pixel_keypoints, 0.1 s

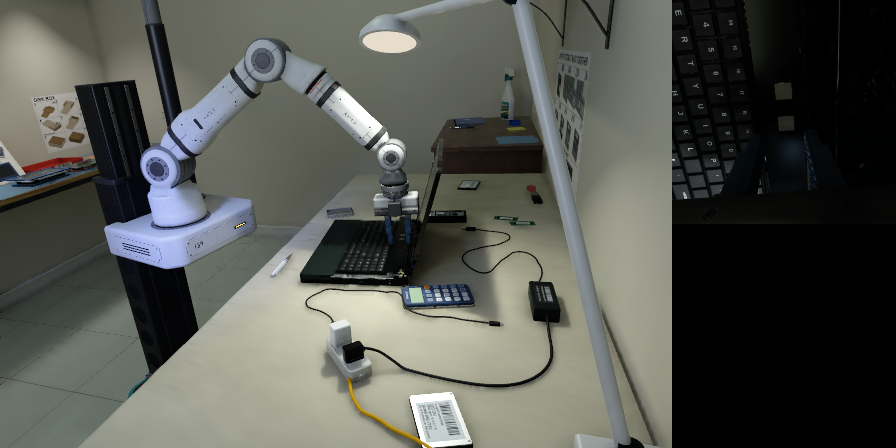R 167 38 1167, 13 93 34, 97 -5 -25, 35. Base. Camera 505, -9 -93 -35

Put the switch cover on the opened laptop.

R559457500554523500572522502 B500500500
